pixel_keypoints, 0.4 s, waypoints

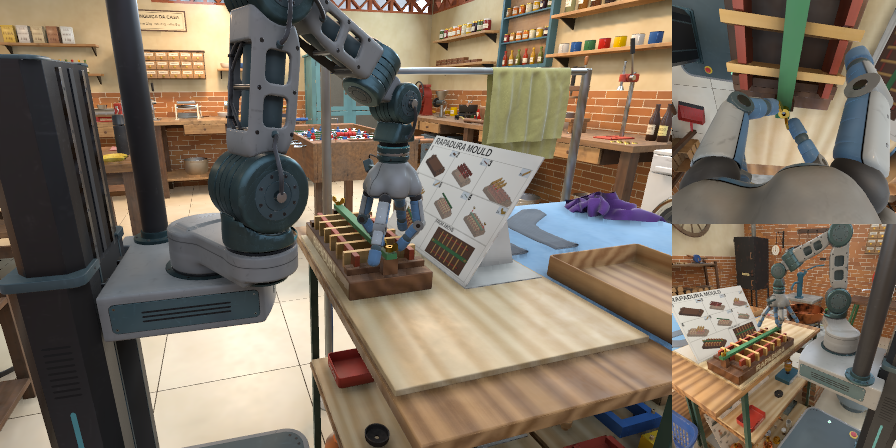R 106 34 811, 1 95 31, 93 11 -36, 20, tips 0 -20 157, 102 0 154, 0 20 157, -108 0 151. Base. Camera 1187, -1 -95 -31

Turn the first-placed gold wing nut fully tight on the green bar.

R550385460542479459554481466t500506498i497500501m500490496r498500499 B500500500
